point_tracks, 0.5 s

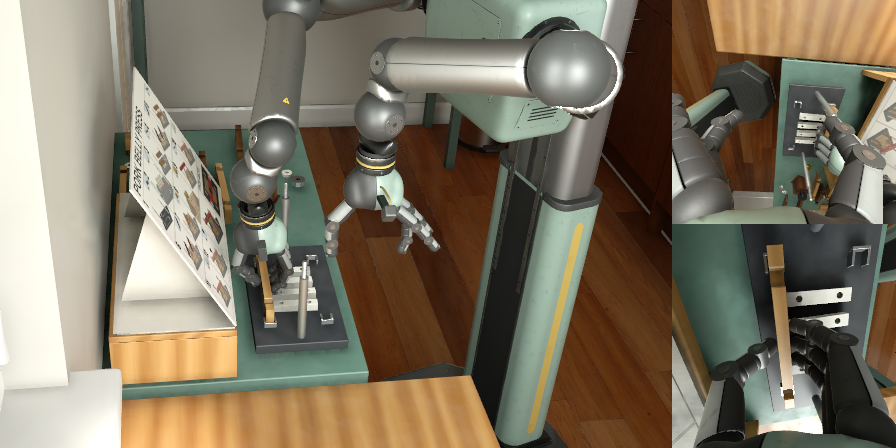R -128 96 1704, 3 72 70, 99 -13 9, 13, tips 0 -16 145, 23 14 147, 0 14 147, -23 14 147. L 51 36 1512, -6 83 55, -98 4 -17, 96, tips 0 58 145, 23 -102 129, 0 -56 147, -23 -102 129. Base. Camera 1078, 6 -83 -55
0: (258.2, 228.6, 1.620)
1: (254.7, 277.4, 1.702)
2: (272.8, 275.0, 1.705)
3: (0.000, -0.016, 0.145)
4: (0.023, 0.014, 0.147)
5: (0.000, 0.014, 0.147)
6: (-0.023, 0.014, 0.147)
10: (372.8, 180.7, 1.446)
11: (330.9, 247.1, 1.502)
12: (402.4, 243.6, 1.521)
13: (0.000, 0.058, 0.145)
14: (0.023, -0.102, 0.129)
15: (0.000, -0.056, 0.147)
16: (-0.023, -0.102, 0.129)
base: (0.000, 0.000, 0.000)

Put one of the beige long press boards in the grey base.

0: (258.2, 228.9, 1.620)
1: (251.3, 278.1, 1.702)
2: (276.0, 274.8, 1.706)
3: (0.000, -0.022, 0.145)
4: (0.023, 0.020, 0.147)
5: (0.000, 0.020, 0.147)
6: (-0.023, 0.020, 0.147)
10: (372.8, 180.6, 1.446)
11: (330.9, 247.1, 1.502)
12: (402.6, 243.5, 1.521)
13: (0.000, 0.059, 0.146)
14: (0.023, -0.103, 0.129)
16: (-0.023, -0.103, 0.129)
